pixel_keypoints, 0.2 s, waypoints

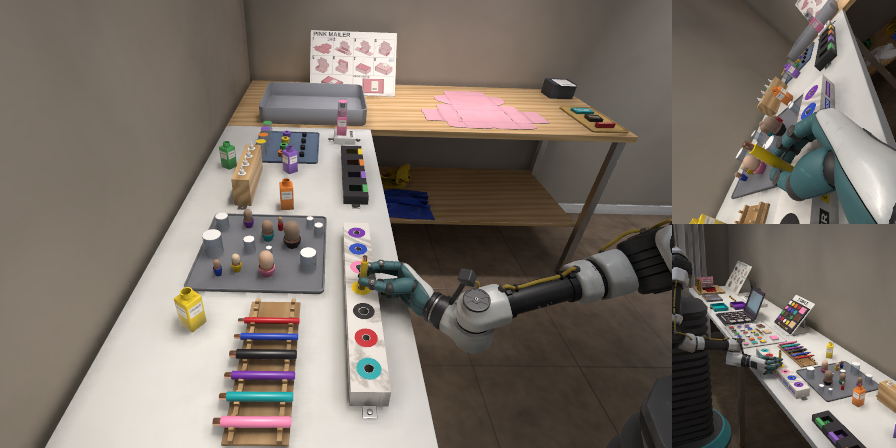R 58 107 815, -100 -6 3, 6 -54 84, 9, tips 15 35 124, 24 58 126, 6 59 125, -10 42 56, -22 41 51. Base. Camera 620, 3 -82 -57

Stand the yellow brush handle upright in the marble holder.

R587583500528582505528573496t502509498i499494498m500496499r500500500l501499501 B500500500
